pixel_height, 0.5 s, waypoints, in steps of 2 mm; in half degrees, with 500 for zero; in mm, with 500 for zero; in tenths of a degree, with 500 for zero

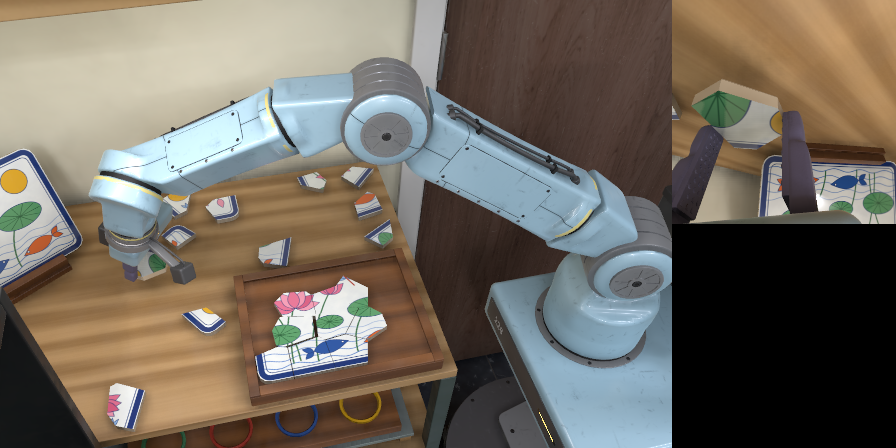R -303 732 601, -23 97 8, -33 0 -94, 47. Base. Camera 1648, 0 73 69, 100 1 0

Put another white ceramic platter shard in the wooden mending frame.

R224267460500592499494 B500501500
